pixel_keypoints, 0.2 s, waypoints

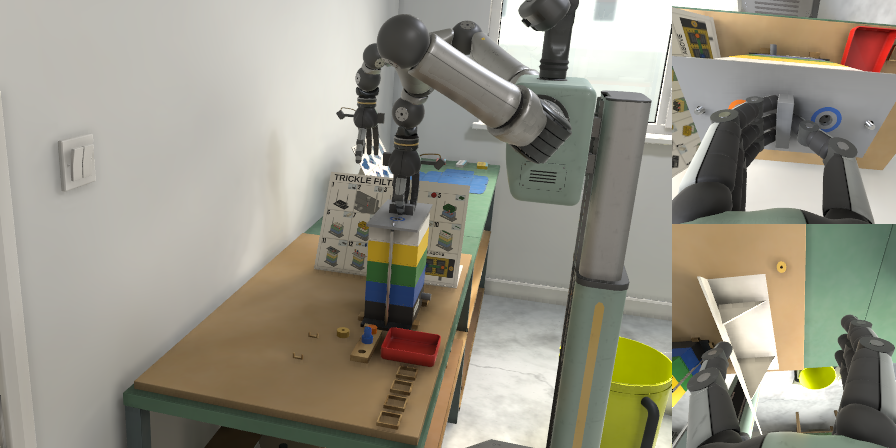R 88 -220 2135, -4 95 30, 27 -28 92, 126, tips 0 -72 145, 23 71 147, 0 71 147, -23 71 147. L 162 -42 1673, -3 94 33, -28 31 -91, 9, tips 0 14 144, 23 -13 146, 0 -13 146, -23 -13 147. Base. Camera 739, 4 -96 -29

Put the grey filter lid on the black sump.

R529337500522400504531389496t500511500i500490500m500490500r500490500 L567407501563479504565475499t500470482i500518492m500519491r500519491 B500500500
